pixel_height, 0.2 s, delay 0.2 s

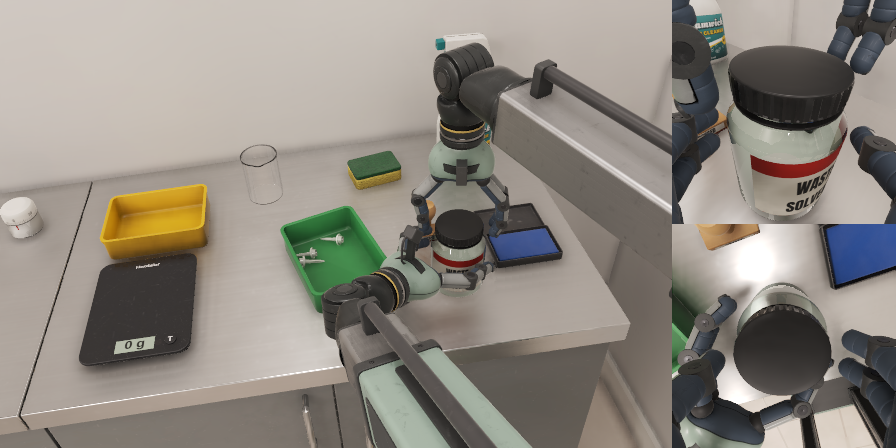R 132 618 711, 2 100 -3, 99 -2 -14, 87, tips 0 -54 145, 12 51 146, -12 50 146. L 122 671 705, 66 28 70, 73 -1 -69, 99, tips 0 59 145, 12 -56 147, -12 -57 147. Camera 742, -6 65 76, 100 9 0

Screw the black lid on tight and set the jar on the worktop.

R463195174500500500499t500502500i500501500m500502500 L432260092500500500499t500499501i500499500m500500500
